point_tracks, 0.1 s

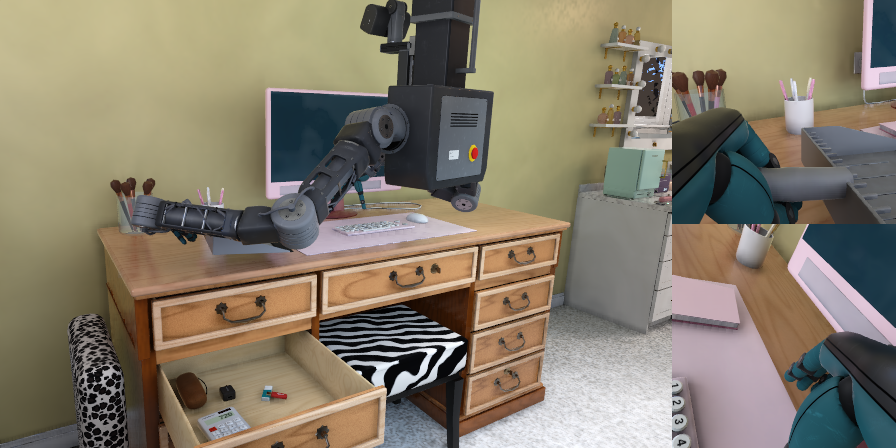R 48 -72 1852, -8 99 11, -98 -10 20, 96, tips 15 -12 123, 21 106 124, 4 106 125, -13 107 122. L -401 33 1363, 36 64 68, 42 54 -73, 0, tips 14 -39 122, 20 -45 124, 5 -46 123, -12 -43 119. Base. Camera 1250, 3 -97 -22
0: (350.5, 172.0, 1.839)
1: (362.9, 205.3, 1.840)
2: (332.8, 202.4, 1.863)
3: (0.015, -0.012, 0.123)
4: (0.021, 0.106, 0.124)
5: (0.004, 0.106, 0.125)
6: (-0.013, 0.107, 0.122)
10: (165.4, 206.5, 1.281)
11: (191.7, 237.0, 1.356)
12: (190.3, 233.0, 1.371)
13: (0.014, -0.039, 0.122)
14: (0.020, -0.045, 0.124)
15: (0.005, -0.046, 0.123)
16: (-0.012, -0.043, 0.119)
base: (0.000, 0.000, 0.000)

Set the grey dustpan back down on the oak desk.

0: (350.5, 172.0, 1.839)
1: (362.9, 205.3, 1.841)
2: (332.8, 202.3, 1.863)
10: (159.9, 208.9, 1.323)
11: (187.1, 238.5, 1.394)
12: (186.3, 234.4, 1.409)
13: (0.026, -0.065, 0.110)
14: (0.018, -0.024, 0.112)
15: (0.005, -0.042, 0.120)
